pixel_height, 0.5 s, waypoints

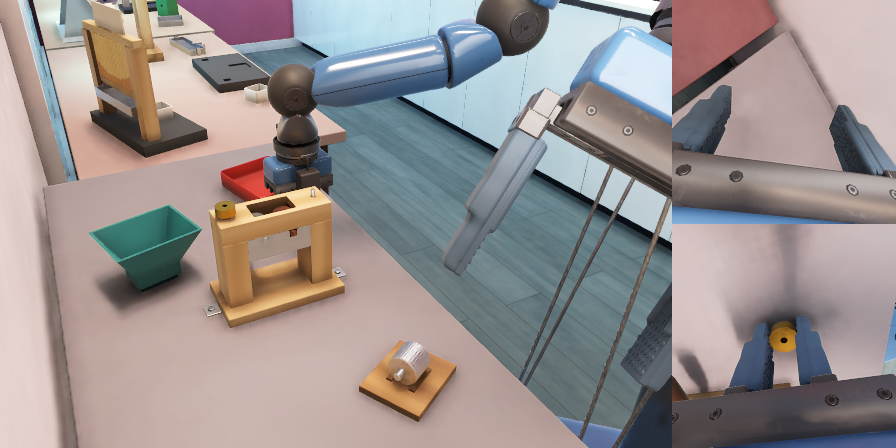R -61 485 804, 0 100 0, 89 0 46, 25. L 107 183 229, -50 81 -30, -85 -40 34, 94. Base. Camera 504, 0 51 86, 100 1 0

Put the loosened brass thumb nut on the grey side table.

R301228016500506500517 L555301321 B500500500
